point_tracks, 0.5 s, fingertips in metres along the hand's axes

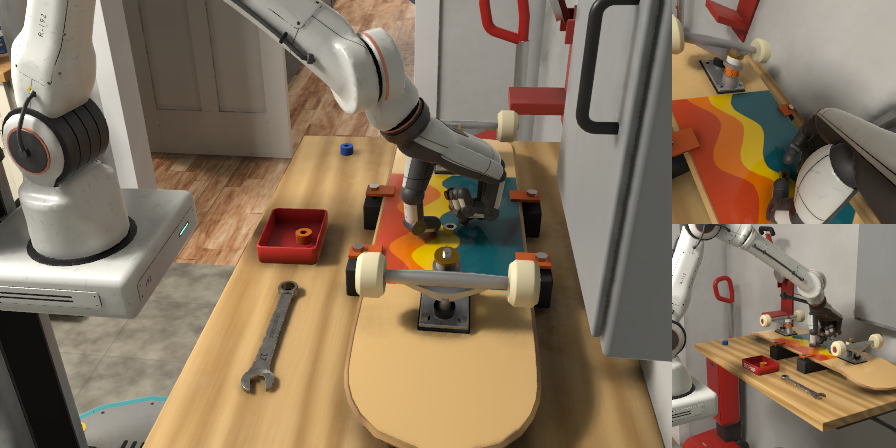R 162 9 1010, 4 87 50, 94 -20 27, 14, tips 24 41 154, 25 91 157, 9 62 104, -14 57 93, -30 56 84. Base. Camera 573, -4 -87 -50
0: (452.7, 151.5, 0.950)
1: (438.5, 231.5, 1.005)
2: (459.9, 226.7, 1.014)
3 thumb: (0.024, 0.041, 0.154)
4 index: (0.025, 0.091, 0.157)
5 middle: (0.009, 0.062, 0.104)
6 ring: (-0.014, 0.057, 0.093)
7 little: (-0.030, 0.056, 0.084)
base: (0.000, 0.000, 0.000)

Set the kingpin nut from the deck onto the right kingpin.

0: (452.5, 154.0, 0.951)
1: (440.6, 233.1, 1.008)
2: (457.6, 229.2, 1.015)
3 thumb: (0.024, 0.047, 0.155)
4 index: (0.025, 0.087, 0.157)
5 middle: (0.008, 0.062, 0.105)
6 ring: (-0.015, 0.057, 0.093)
7 little: (-0.030, 0.056, 0.085)
